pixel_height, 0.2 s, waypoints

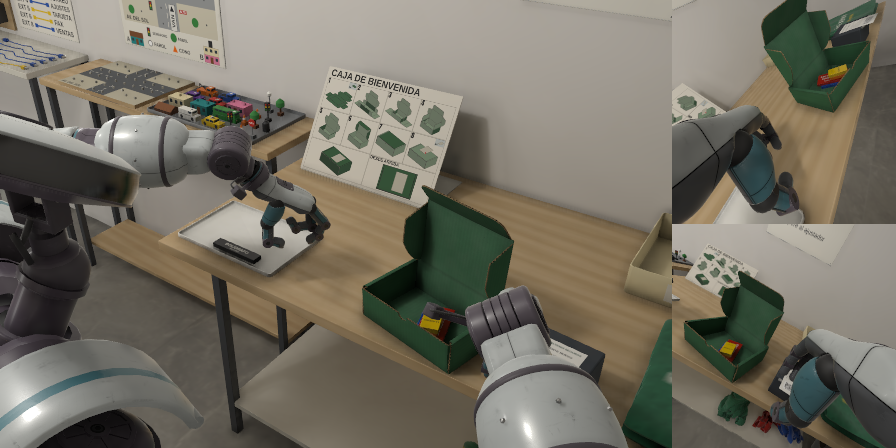R 248 732 806, 1 97 25, 53 -21 82, 49, tips 21 23 153, 29 93 155, 5 93 155. L -97 805 1228, 0 100 0, -97 0 -24, 27, tips 24 -25 133, 25 -91 135, 9 -54 93. Base. Camera 898, -1 52 85, 100 1 0

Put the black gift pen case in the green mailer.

R499351166500500500499t500500500i500500500m500500500 L276240082500477501500t500499500i500500500m500500500 B500500500
